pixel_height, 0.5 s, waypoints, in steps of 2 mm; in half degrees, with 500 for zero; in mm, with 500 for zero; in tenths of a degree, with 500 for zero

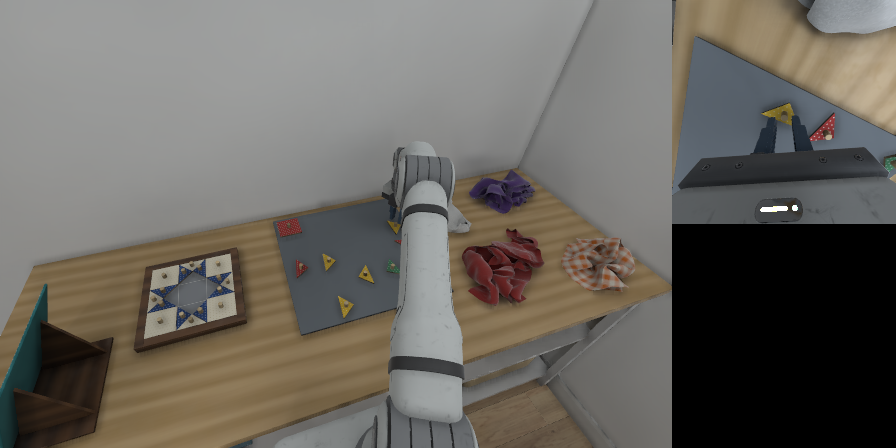R 205 724 802, 0 100 0, 75 0 -67, 22. Base. Camera 1577, 0 68 73, 100 0 0

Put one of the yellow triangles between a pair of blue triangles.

R395222414500502500500
